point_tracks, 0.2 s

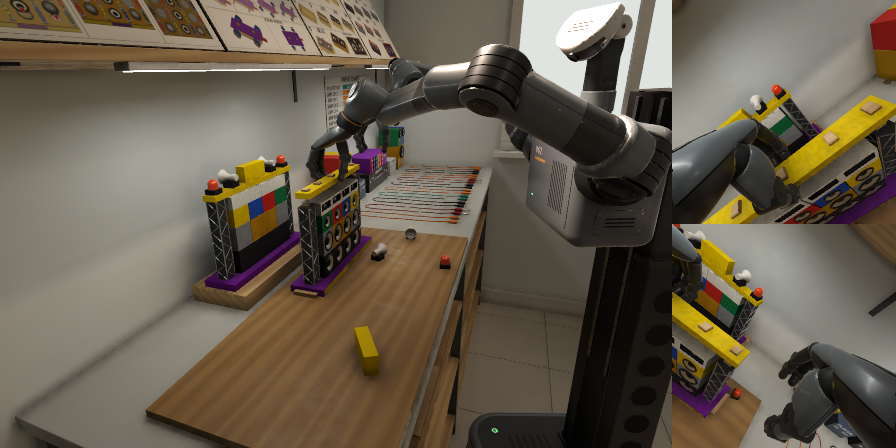R 113 -233 1255, 5 94 33, -93 -8 37, 54, tips 17 12 124, 27 82 125, 6 82 125, -16 82 121. L -12 -127 1069, 4 94 34, 92 9 -38, 31, tips 17 -22 123, 26 -69 124, 6 -69 124, -15 -69 121. Base. Camera 508, -5 -94 -34
0: (371.1, 106.4, 1.215)
1: (383.6, 147.1, 1.241)
2: (360.5, 146.9, 1.268)
3: (0.017, 0.012, 0.124)
4: (0.027, 0.082, 0.125)
5: (0.006, 0.082, 0.125)
6: (-0.016, 0.082, 0.121)
10: (328.3, 127.3, 1.028)
11: (339.6, 174.7, 1.059)
12: (321.7, 173.8, 1.078)
13: (0.017, -0.022, 0.123)
14: (0.026, -0.069, 0.124)
15: (0.006, -0.069, 0.124)
16: (-0.015, -0.069, 0.121)
base: (0.000, 0.000, 0.000)

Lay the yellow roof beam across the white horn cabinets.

0: (371.3, 106.4, 1.216)
1: (383.8, 147.2, 1.242)
2: (360.6, 146.9, 1.269)
4: (0.027, 0.081, 0.124)
5: (0.006, 0.081, 0.125)
10: (328.6, 128.4, 1.029)
11: (337.2, 175.7, 1.062)
12: (324.6, 175.0, 1.076)
13: (0.019, -0.039, 0.120)
14: (0.025, -0.060, 0.122)
15: (0.006, -0.063, 0.122)
16: (-0.015, -0.068, 0.120)
